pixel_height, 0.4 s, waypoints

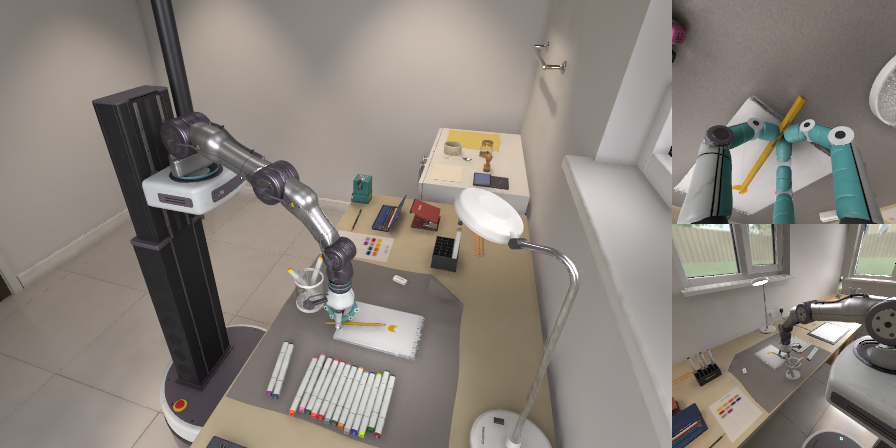R 0 777 758, 0 100 0, 12 0 99, 6, tips 0 -12 111, 7 4 111, -8 4 110. Camera 795, -1 52 85, 100 2 0

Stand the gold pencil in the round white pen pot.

R338285146497519495494t500504499i497498498m503499498
